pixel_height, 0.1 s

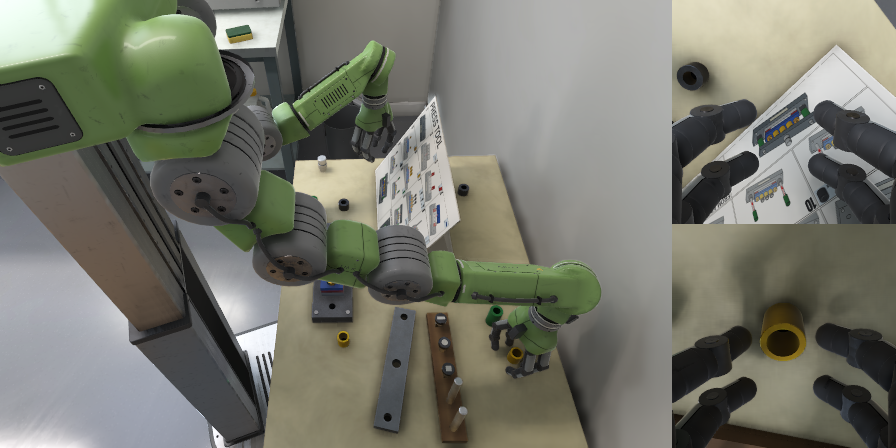R 318 895 370, -16 98 -5, 32 0 -95, 37, tips 18 -26 147, 18 27 147, -18 27 147, -18 -26 147. L 59 778 894, 0 100 0, 74 0 67, 33, tips 19 25 147, 18 -24 146, -18 -24 147, -18 24 146. Base. Camera 927, -4 77 64, 100 5 0

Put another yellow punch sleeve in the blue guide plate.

R509354030500500500499t500500500i500500500m500500500r500500500 L372149150500500500499i500500500m500500499r500500500 B500500500
